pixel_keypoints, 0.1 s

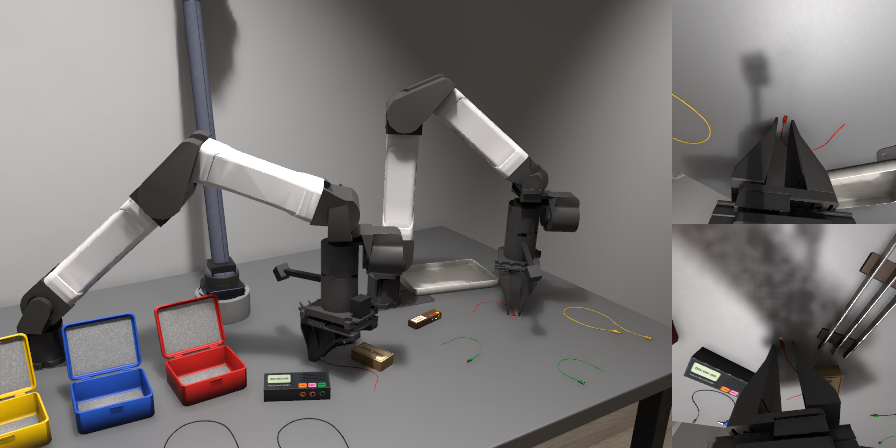R -31 206 1022, -1 97 25, 58 -20 79, 21. L 333 159 1185, -1 94 35, -97 -9 22, 17. Camera 532, 2 -95 -32

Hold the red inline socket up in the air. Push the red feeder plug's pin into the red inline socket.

R480584500472696500487682500 L683537500664623500687627499
